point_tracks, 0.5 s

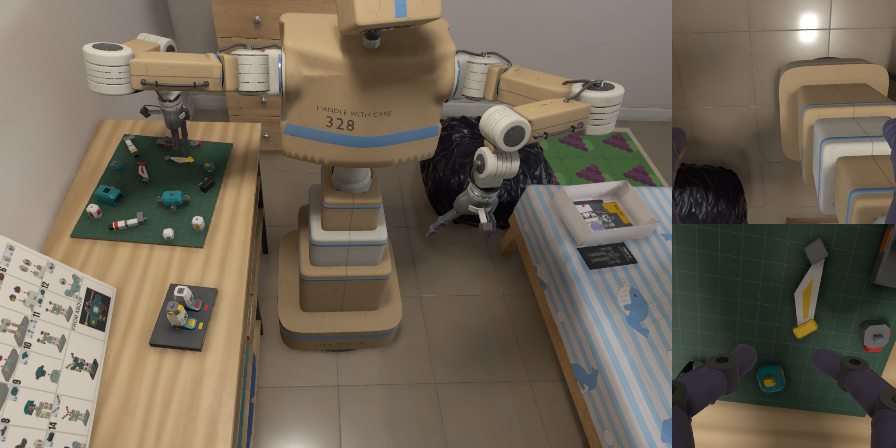R -456 -233 1296, -6 61 79, -5 -79 61, 36, tips 0 -27 146, 0 26 147. L 300 22 1043, -7 61 79, -100 1 -9, 126, tips 0 75 146, 0 -74 147. Base. Camera 1784, 7 -61 -79
0: (172.8, 112.0, 1.201)
1: (180.5, 151.3, 1.279)
2: (183.6, 138.5, 1.313)
3: (0.000, -0.027, 0.146)
4: (0.000, 0.026, 0.147)
10: (476.2, 199.8, 0.948)
11: (430.3, 232.5, 1.036)
12: (489.3, 232.0, 1.049)
13: (0.000, 0.075, 0.146)
14: (0.000, -0.074, 0.147)
base: (0.000, 0.000, 0.000)

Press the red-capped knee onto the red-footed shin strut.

0: (182.9, 99.0, 1.276)
1: (190.5, 136.8, 1.354)
2: (191.0, 124.9, 1.388)
3: (0.000, -0.027, 0.147)
10: (476.3, 199.7, 0.948)
11: (430.3, 232.5, 1.036)
12: (489.4, 232.0, 1.049)
